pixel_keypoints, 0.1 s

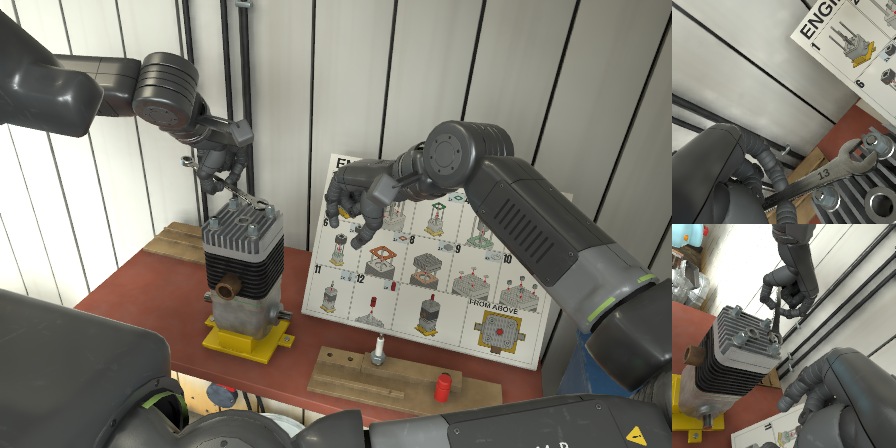R 14 8 683, -23 72 66, -64 -62 45, 17, tips 15 25 124, 15 69 125, 7 43 74, -10 41 66, -21 40 59. L -183 -57 806, -18 78 60, -44 49 -76, 2, tips 18 -35 106, 20 -57 108, 7 -45 63, -10 -43 56, -22 -42 51. Base. Camera 633, 5 -85 -52

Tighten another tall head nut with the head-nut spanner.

R533403500517519501502497499t500500500i500500500m500500500r500500499l500500500 L394349500387452503393446498t502489495i501510494m500501500r500500500l501501501 B500500500
